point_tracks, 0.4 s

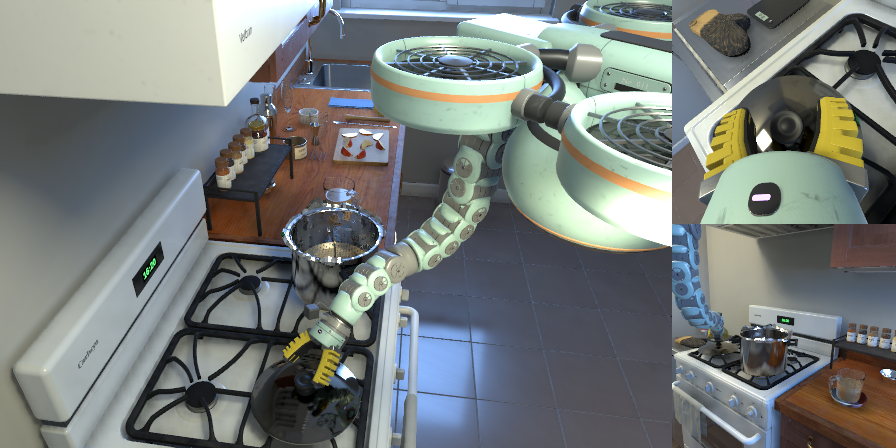R -65 297 1091, -58 80 -16, -70 -40 59, 63. Camera 971, 0 -83 -55
0: (337.3, 319.6, 1.110)
1: (317.2, 379.7, 1.067)
2: (290.0, 357.0, 1.116)

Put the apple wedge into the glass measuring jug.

0: (337.0, 310.6, 1.096)
1: (316.5, 370.9, 1.053)
2: (289.4, 348.9, 1.101)
